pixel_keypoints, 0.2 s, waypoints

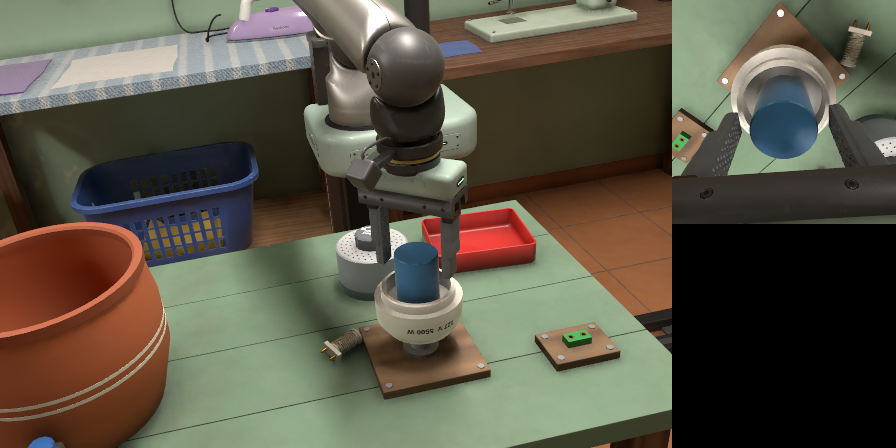R 92 40 777, 10 87 47, -85 -17 50, 72. Camera 551, -10 -88 -47

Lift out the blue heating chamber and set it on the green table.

R573413504615567503543543503
